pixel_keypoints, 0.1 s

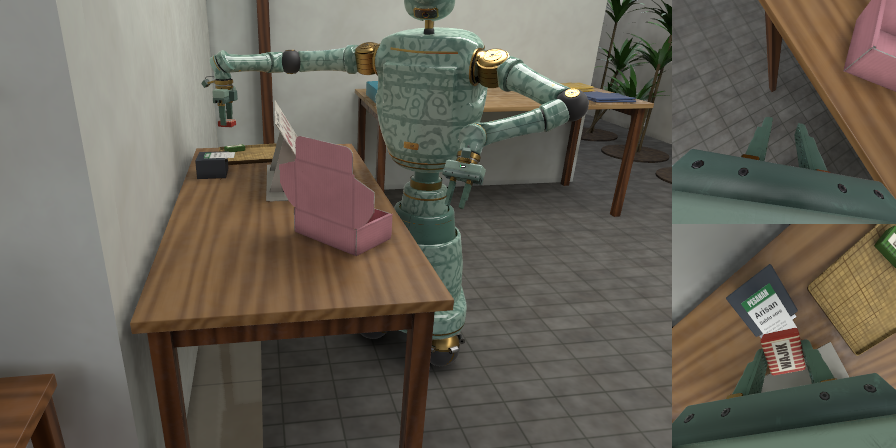R -414 -392 2008, -1 92 39, 23 -38 90, 47. L 349 -61 1557, -30 95 -7, -83 -22 52, 32. Base. Camera 641, 1 -92 -40

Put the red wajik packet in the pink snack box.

R388297499388346502393342497 L628410500609465500625470500 B521533544
